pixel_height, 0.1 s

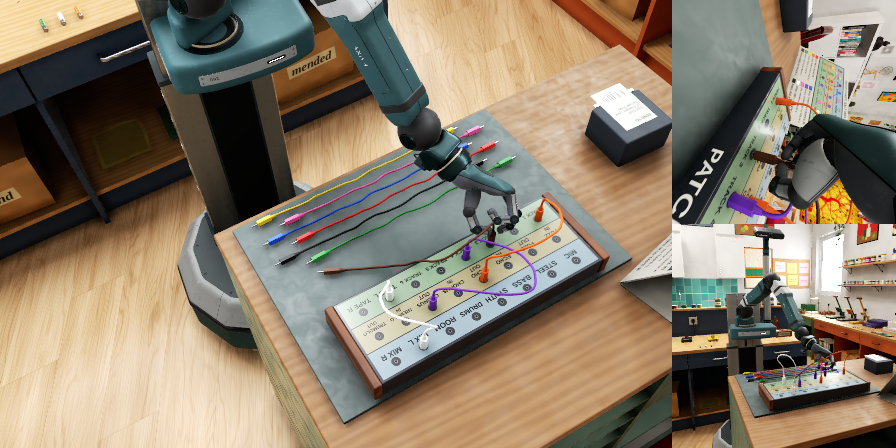R 207 1047 705, 9 67 -74, 99 0 12, 1, tips 17 35 107, 18 58 108, 7 44 74. Base. Camera 1147, -6 81 58, 100 7 0

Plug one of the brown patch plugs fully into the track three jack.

R495235100500499500499t500501500i500495500m500500500 B500500500
